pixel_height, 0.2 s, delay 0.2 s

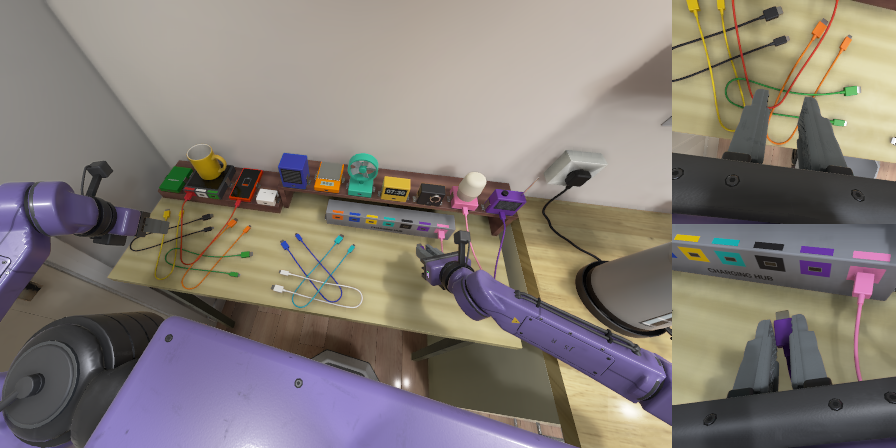R 235 605 302, -17 64 75, 98 0 21, 16. L -407 482 304, 7 90 43, 99 0 -16, 28. Base. Head 16 57. Camera 679, 0 84 54, 100 0 0

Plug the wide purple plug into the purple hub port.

R425243068502536500485 L154225197 B500500500
